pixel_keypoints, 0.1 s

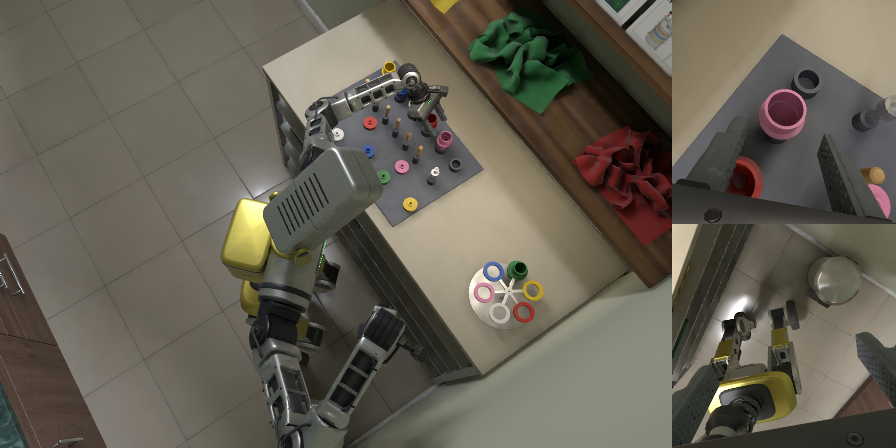R 86 258 1174, -1 32 95, -24 92 -32, 110. L 328 -319 1731, 53 59 61, -56 78 -27, 57. Base. Camera 1666, 1 -32 -95

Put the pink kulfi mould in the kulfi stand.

R543664500 L587317506
